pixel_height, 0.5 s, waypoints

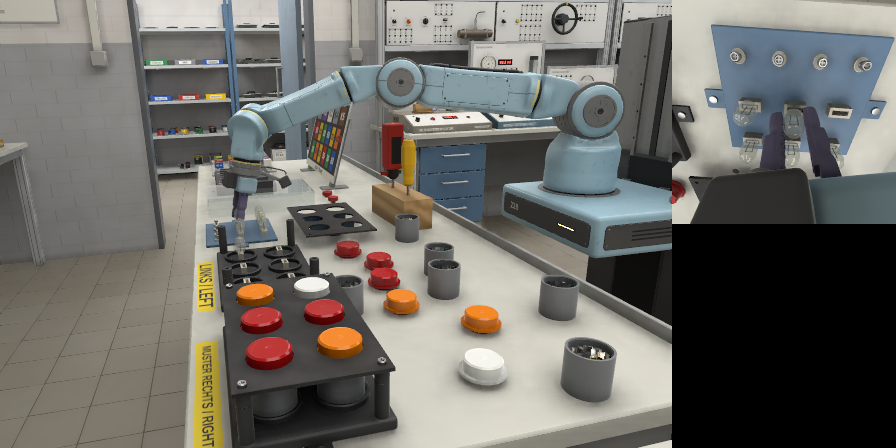R -221 288 1079, -19 98 -9, -50 -1 86, 18. Base. Camera 335, -1 28 96, 100 3 0

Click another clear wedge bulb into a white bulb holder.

R237199101500501500492 B500499500
